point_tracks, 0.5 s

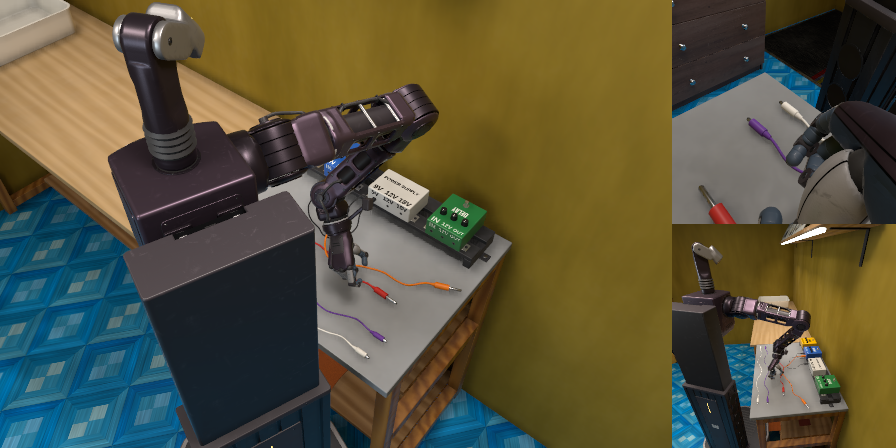R 62 114 1329, 53 59 61, -25 79 -55, 22, tips 14 14 91, 14 61 91, 5 36 62, -8 34 56, -18 33 50. Base. Camera 1136, 0 -68 -73
0: (334.2, 243.1, 1.256)
1: (364.8, 265.8, 1.340)
2: (360.5, 281.6, 1.317)
3: (0.014, 0.014, 0.091)
4: (0.014, 0.061, 0.091)
5: (0.005, 0.036, 0.062)
6: (-0.008, 0.034, 0.056)
7: (-0.018, 0.033, 0.050)
base: (0.000, 0.000, 0.000)

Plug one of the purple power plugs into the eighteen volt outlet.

0: (354.3, 285.1, 1.241)
1: (376.0, 321.5, 1.308)
2: (366.7, 332.0, 1.289)
3: (0.014, 0.021, 0.091)
4: (0.015, 0.056, 0.091)
7: (-0.018, 0.032, 0.050)
